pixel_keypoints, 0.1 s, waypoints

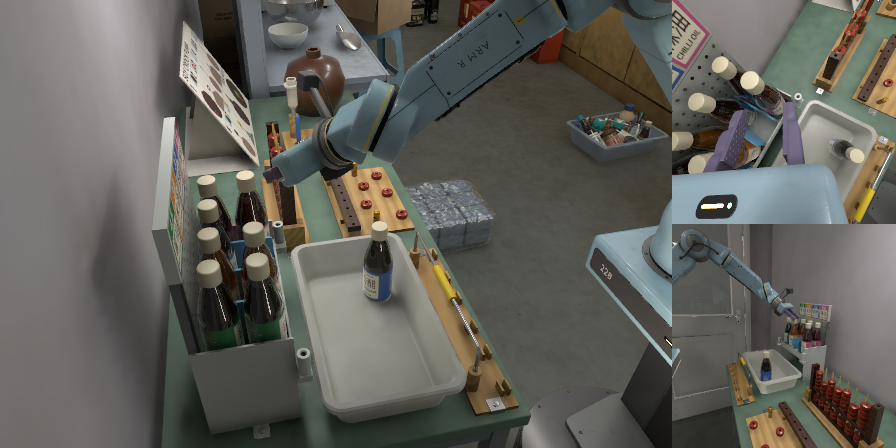R -61 -93 789, -61 15 78, 64 -48 60, 42. Base. Camera 726, -2 -79 -61

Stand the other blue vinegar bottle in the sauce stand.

R517380497454423506485398502 B500500500
